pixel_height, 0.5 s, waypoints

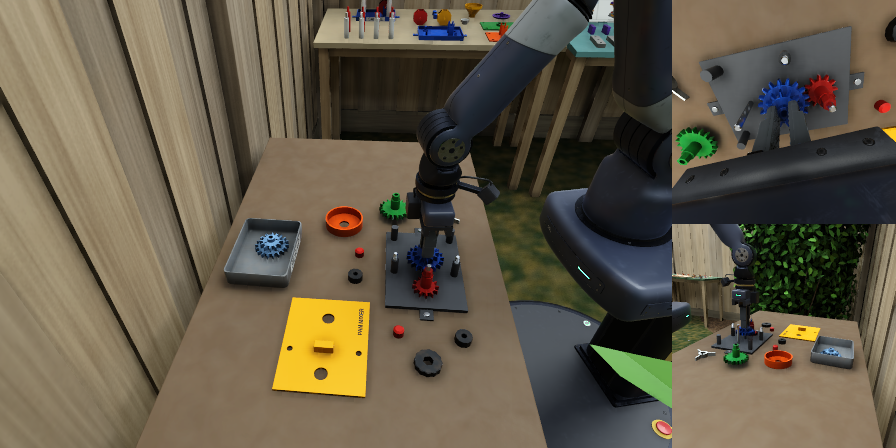R 158 552 594, 0 100 0, -1 0 -100, 14. Base. Camera 617, -1 64 77, 100 2 0

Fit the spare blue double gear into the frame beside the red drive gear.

R424254043500500500486 B500500500
